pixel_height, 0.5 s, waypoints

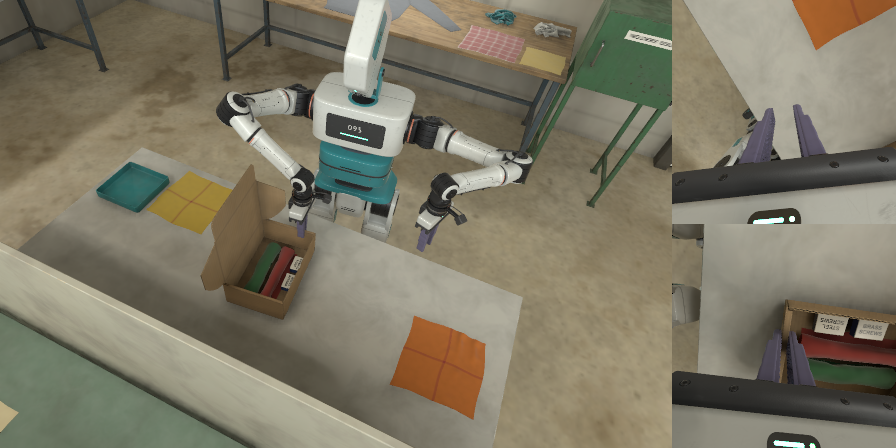R -35 1235 1023, 1 100 0, -31 0 -95, 9. L 365 1101 887, 0 100 0, -67 0 -74, 30. Base. Camera 1327, 5 75 65, 100 -7 0

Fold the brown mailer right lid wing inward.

R306225092501500500498 L424243227 B500500500
